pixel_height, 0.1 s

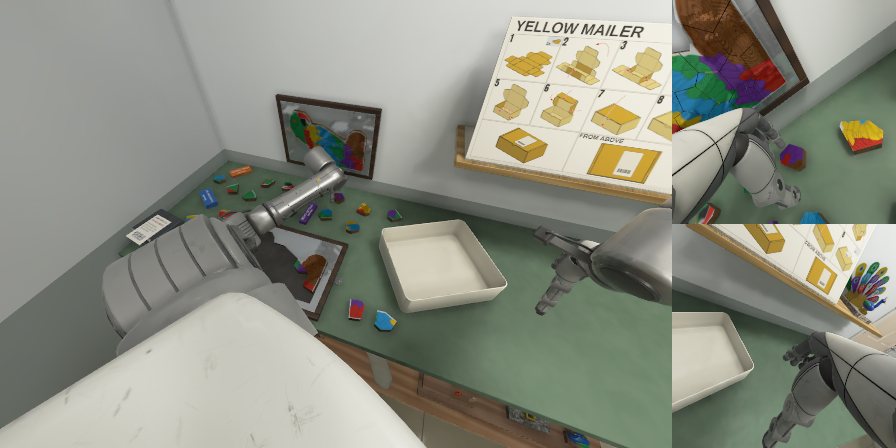R 404 414 226, 0 100 0, 77 0 64, 104, tips 9 -10 133, 25 112 135, 7 113 135, -11 113 131. L 0 630 748, 1 100 -2, -34 -1 -94, 41, tips 12 -11 134, 16 -91 136, 7 -47 80, -11 -43 71. Base. Head 50 47. Camera 687, 0 73 68, 100 0 0

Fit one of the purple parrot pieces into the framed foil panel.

R550284273 L337191048502479501500t500500500i500500500m500500500r500500500 B500500500
